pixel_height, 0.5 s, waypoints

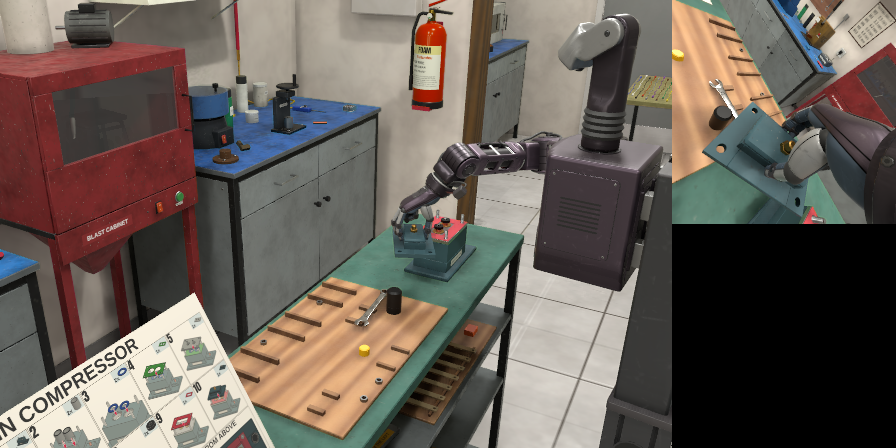R 179 621 1395, 1 100 1, -100 1 4, 41, tips 12 12 105, 20 66 105, 5 66 105, -9 36 47, -18 35 43. Base. Camera 775, 0 39 92, 100 0 0

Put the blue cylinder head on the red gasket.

R438204171501547500485t505545482i498475493m499477492r500499501l500500500 B500500500
